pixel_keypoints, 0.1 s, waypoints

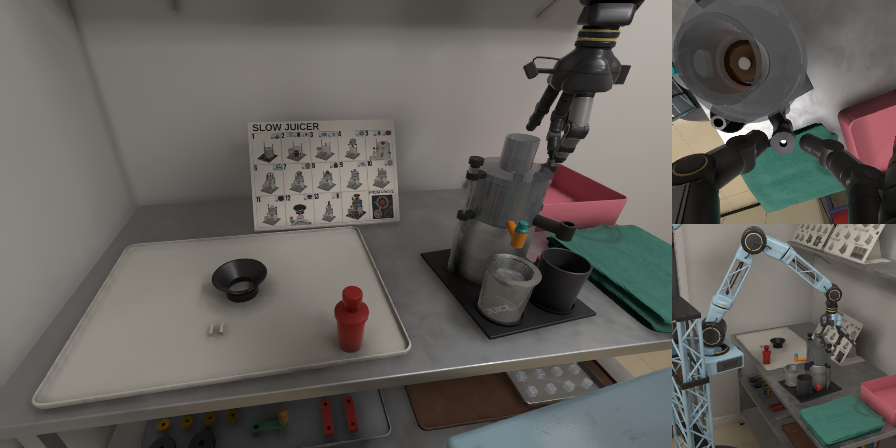R 448 -157 677, -1 86 51, 29 -49 82, 33, tips 0 -29 175, 30 121 160, 0 27 178, -30 125 157. Camera 500, 1 -86 -51

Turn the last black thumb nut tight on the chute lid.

R742288501728389503712378498t500501500i500504496m500499500r500500500
